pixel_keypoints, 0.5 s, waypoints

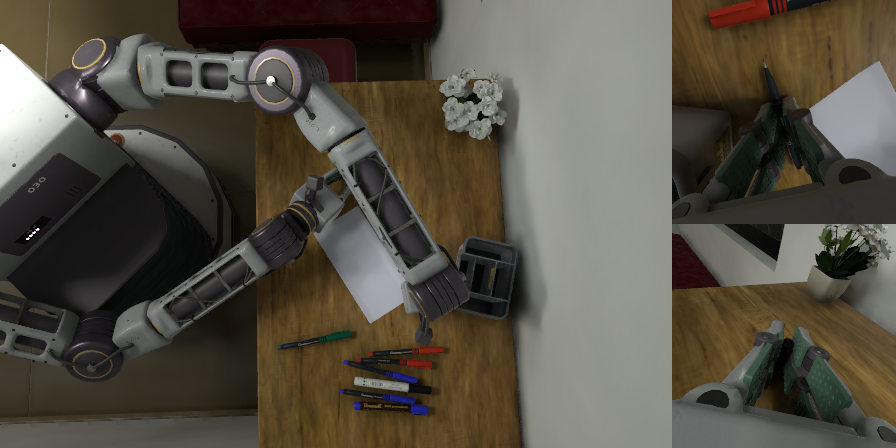R 38 -107 1150, 63 -60 48, 73 68 -10, 12. L 161 141 1125, 2 16 99, -99 17 -1, 10. Camera 1150, 1 -16 -99

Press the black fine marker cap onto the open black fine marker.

R479469485514408485524421486 L592602484577608486589604486
